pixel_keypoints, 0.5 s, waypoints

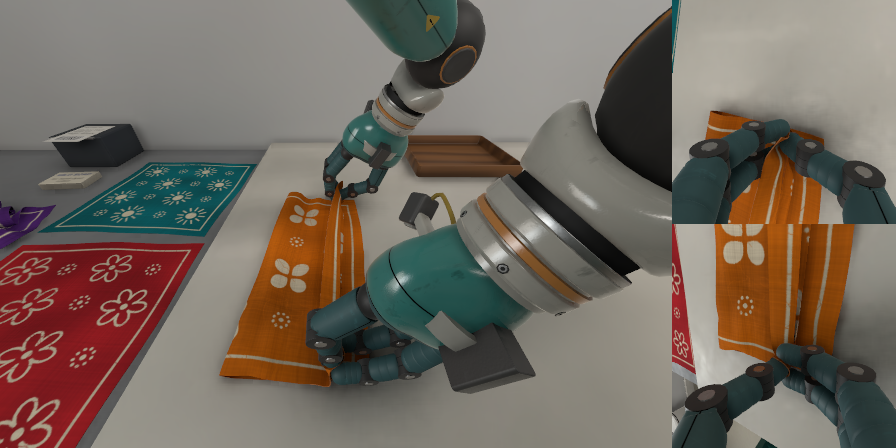R 2 110 201, -53 63 57, 85 37 39, 0, tips 0 -4 144, 12 2 145, -12 5 145. L 8 -55 413, -42 51 75, 91 26 33, 0, tips 0 5 144, 12 -4 145, -12 -5 146. Base. Head 0 38. Camera 1036, 0 -79 -61

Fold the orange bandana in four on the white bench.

R581586498467689498488695498t500509496i500494496m500492496 L526368501496452501486446501t500491495i500507497m500508497 B500500500
